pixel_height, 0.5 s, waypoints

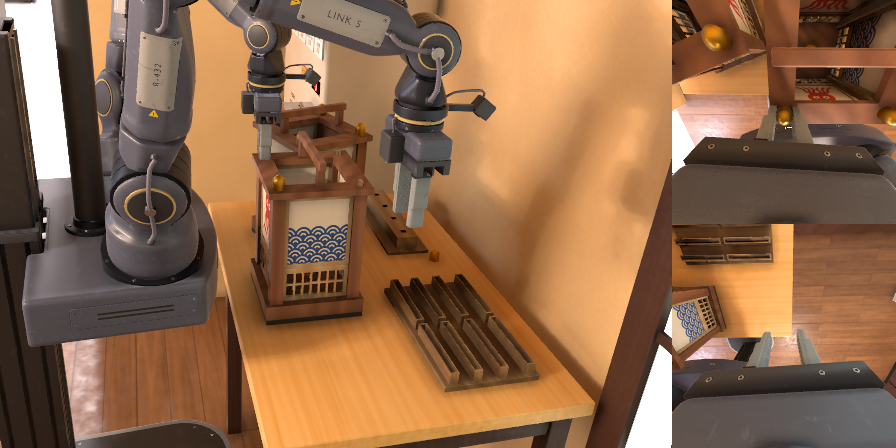R 123 392 846, 0 100 0, 33 0 -95, 36. L -107 469 1249, -1 100 0, 18 0 -98, 21. Base. Camera 756, 3 44 90, 100 -6 0

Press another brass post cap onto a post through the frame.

R407210364 L264151284500500500519 B500500500
